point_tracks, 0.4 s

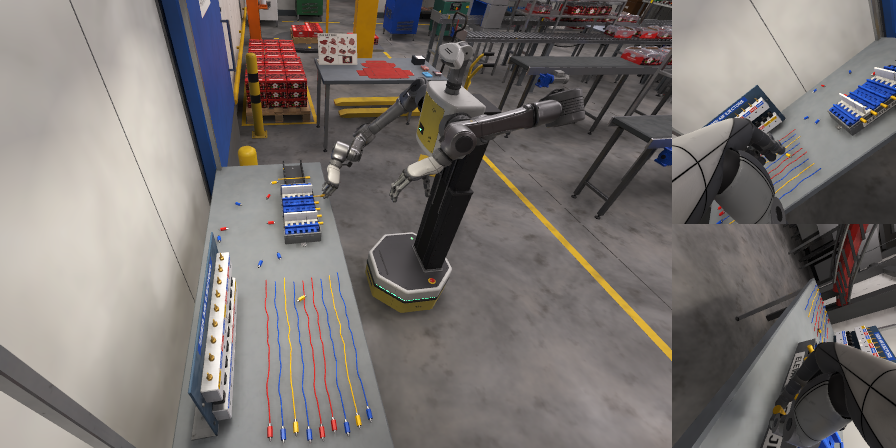R -57 -147 1643, -54 67 51, 16 68 -72, 0, tips 17 40 134, 18 63 135, 7 47 74, -11 38 68. L 252 -104 1112, -6 73 68, 98 -7 16, 104, tips 9 10 133, 25 -112 135, 6 -113 135, -11 -113 131. Base. Camera 1066, 5 -73 -68
0: (336.7, 175.9, 1.582)
1: (323.4, 192.4, 1.650)
2: (323.9, 194.8, 1.636)
3: (0.017, 0.040, 0.134)
4: (0.018, 0.063, 0.135)
5: (0.007, 0.047, 0.074)
6: (-0.011, 0.038, 0.068)
10: (417.2, 162.1, 1.031)
11: (426.4, 191.5, 1.122)
12: (391.8, 193.5, 1.102)
13: (0.009, 0.010, 0.133)
14: (0.025, -0.112, 0.135)
15: (0.006, -0.113, 0.135)
16: (-0.011, -0.113, 0.131)
base: (0.000, 0.000, 0.000)

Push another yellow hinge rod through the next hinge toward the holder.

0: (328.8, 176.4, 1.575)
1: (315.7, 192.9, 1.643)
2: (316.1, 195.4, 1.629)
3: (0.020, 0.054, 0.129)
4: (0.020, 0.047, 0.130)
10: (417.1, 162.2, 1.030)
11: (426.4, 191.6, 1.122)
12: (391.7, 193.7, 1.102)
